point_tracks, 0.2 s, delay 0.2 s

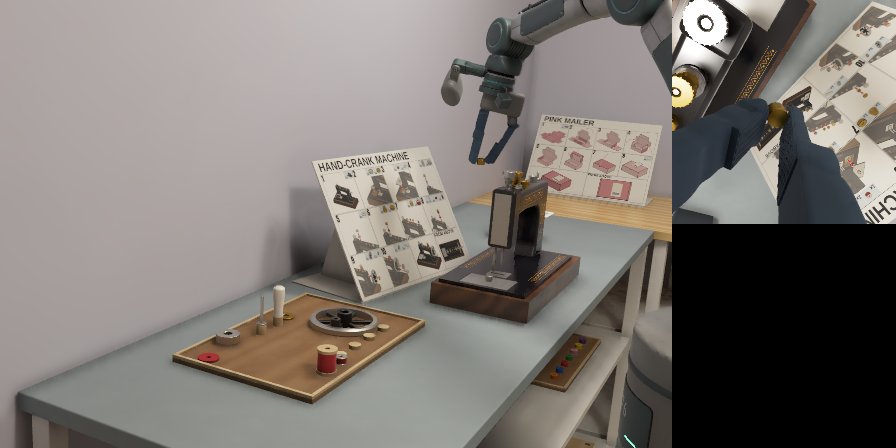R 294 -137 1696, -22 94 24, -95 -27 16, 15. Base. Camera 521, 5 -97 -23
0: (492.3, 100.6, 1.666)
1: (484.7, 159.4, 1.693)
2: (468.4, 155.1, 1.698)
base: (0.000, 0.000, 0.000)

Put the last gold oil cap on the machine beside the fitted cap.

0: (527.9, 100.4, 1.718)
1: (519.4, 157.2, 1.746)
2: (504.9, 153.2, 1.756)
